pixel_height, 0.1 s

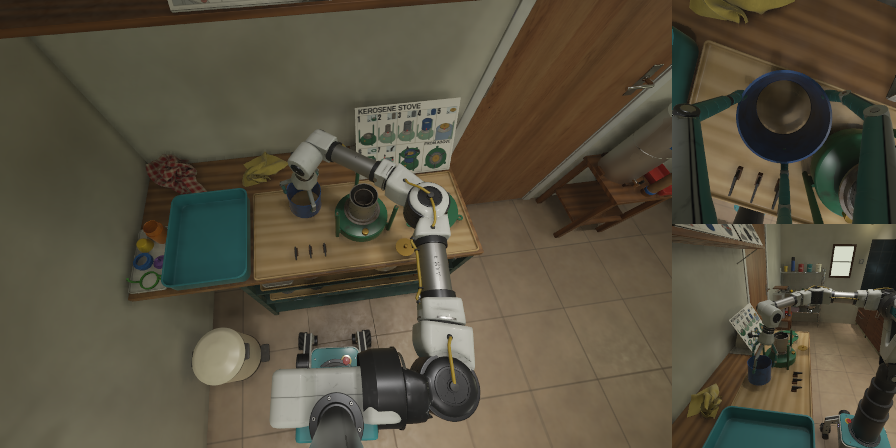R -124 931 586, -11 97 23, 99 13 -4, 126, tips 0 -69 199, 60 35 200, -60 36 200. Base. Camera 1047, 0 90 44, 100 0 0

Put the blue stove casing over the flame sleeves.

R305185176500505500485t500515501i482488501m517488501 B500500500
